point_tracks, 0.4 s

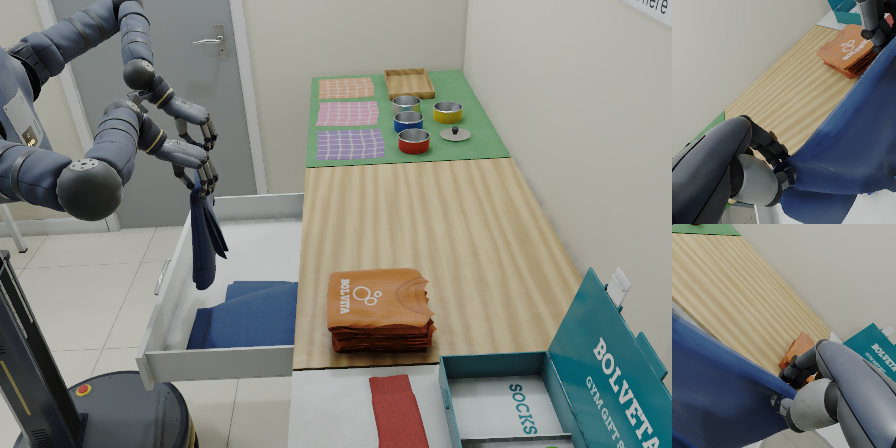R -302 -76 1277, 12 84 54, 98 -20 10, 4, tips 17 40 123, 21 60 125, 4 59 125, -13 55 123, -28 55 109. L -340 -185 1445, 11 83 55, -99 5 12, 2, tips 18 -44 122, 19 -62 126, 4 -59 125, -13 -54 122, -28 -56 109. Base. Camera 1052, -5 -83 -55
0: (184.2, 138.9, 1.213)
1: (192.8, 189.7, 1.276)
2: (203.6, 187.6, 1.278)
3: (0.017, 0.040, 0.123)
4: (0.021, 0.060, 0.125)
5: (0.004, 0.059, 0.125)
6: (-0.013, 0.055, 0.123)
7: (-0.028, 0.055, 0.109)
10: (186.8, 103.4, 1.380)
11: (194.5, 149.1, 1.447)
12: (203.0, 148.5, 1.444)
13: (0.018, -0.044, 0.122)
14: (0.019, -0.062, 0.126)
15: (0.004, -0.059, 0.125)
16: (-0.013, -0.054, 0.122)
17: (-0.028, -0.056, 0.109)
base: (0.000, 0.000, 0.000)

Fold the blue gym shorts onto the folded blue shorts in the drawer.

0: (186.5, 139.0, 1.216)
1: (195.6, 189.5, 1.279)
2: (204.7, 187.8, 1.281)
3: (0.019, 0.068, 0.109)
4: (0.020, 0.041, 0.118)
5: (0.004, 0.050, 0.121)
6: (-0.013, 0.054, 0.122)
10: (189.0, 103.6, 1.383)
11: (196.8, 149.1, 1.450)
12: (204.5, 148.6, 1.447)
13: (0.019, -0.068, 0.109)
14: (0.020, -0.042, 0.118)
15: (0.005, -0.051, 0.121)
16: (-0.012, -0.055, 0.121)
base: (-0.061, 0.004, -0.158)
